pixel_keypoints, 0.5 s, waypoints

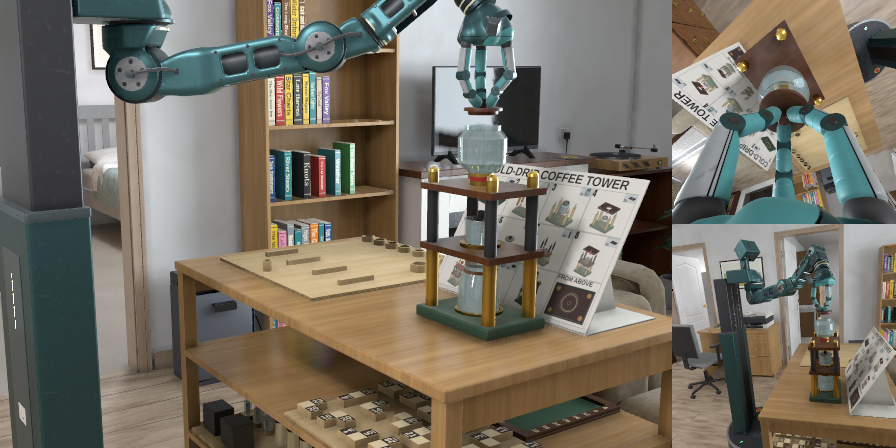R 260 -221 1464, 0 98 18, -86 -9 51, 9, tips 0 -13 152, 11 6 152, -11 7 152. Base. Camera 1273, -1 -98 -18

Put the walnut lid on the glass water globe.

R647209499650313500640313497t500517491i479488486m521488486 B500500500
